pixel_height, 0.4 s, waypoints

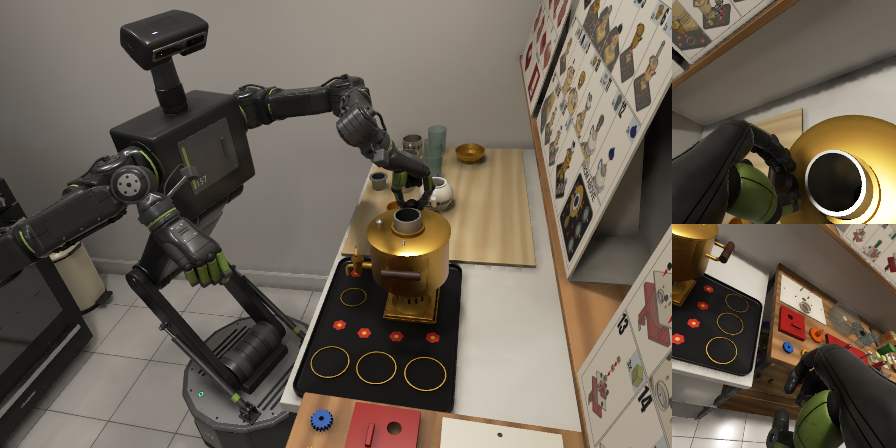R -301 571 688, 0 100 0, 83 0 -55, 8, tips 17 31 106, 18 64 108, 7 43 74, -10 41 66, -22 39 60. L 98 578 897, -2 100 0, -98 -2 -20, 21, tips 15 -30 125, 24 -63 126, 6 -68 126, -10 -40 66, -22 -39 60. Base. Camera 827, -7 56 82, 99 12 0

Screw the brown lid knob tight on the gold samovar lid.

R211280257500500500501t499500501i500500500m500500500r500500500l500500500 L410202249501540500483t500492498i499504499m500506498r500500497l501500497 B500500500
